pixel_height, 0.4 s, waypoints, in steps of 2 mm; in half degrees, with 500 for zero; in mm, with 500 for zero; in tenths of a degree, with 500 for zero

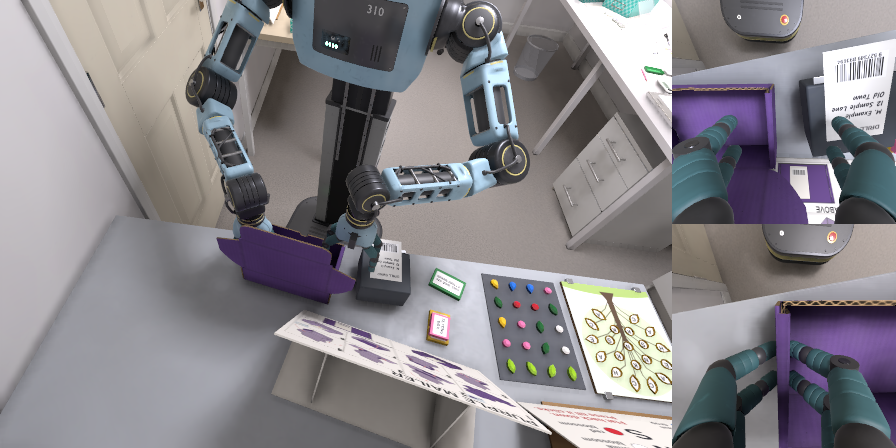R -122 767 461, 0 100 0, 97 0 -25, 4, tips 19 -11 128, 19 9 128, -19 9 129, -19 -12 129. L 104 691 417, -1 100 -2, 96 0 -28, 98, tips 18 58 131, 19 -57 132, -19 -57 131, -19 57 132. Base. Camera 1582, 8 81 58, 99 -10 0

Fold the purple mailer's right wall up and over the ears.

R255247412499500500518t500489501i500513501m500513501r500490501 L396260447503509499501t500500500i500499500m500499500r500501500 B500500500
